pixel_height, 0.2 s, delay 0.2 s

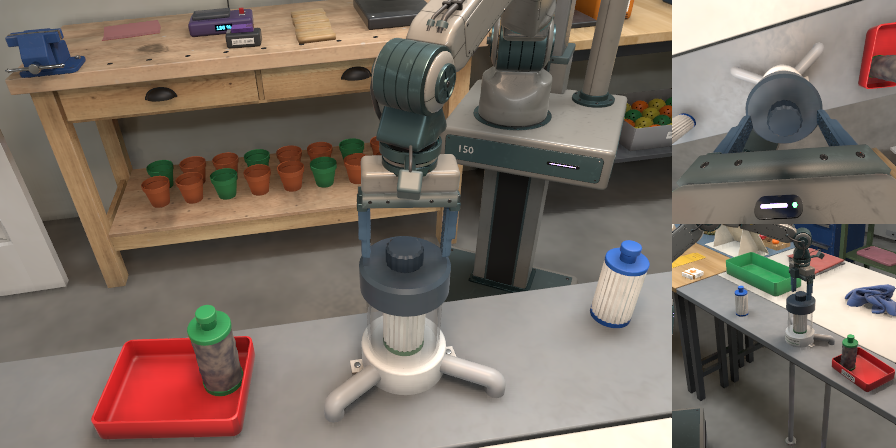R 63 428 555, -2 100 1, -100 -2 3, 90. Camera 650, -3 57 82, 100 6 0

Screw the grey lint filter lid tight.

R415181297500500500520
